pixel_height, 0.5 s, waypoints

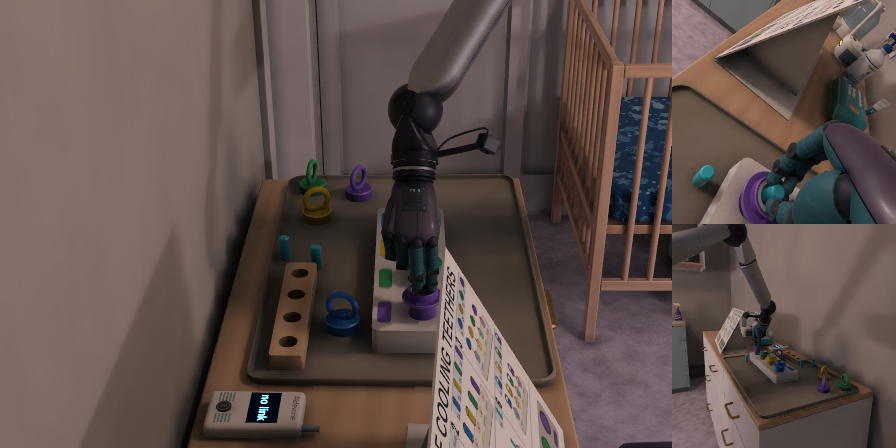R 95 738 1165, 0 100 0, -9 0 -100, 8, tips 15 33 125, 25 55 126, 6 56 125, -10 43 56, -22 42 51. Base. Camera 839, -2 48 87, 100 4 0

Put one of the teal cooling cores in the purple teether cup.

R425271113500492500526t500489500i500515499m500514500r500498505l500498504 B500500500
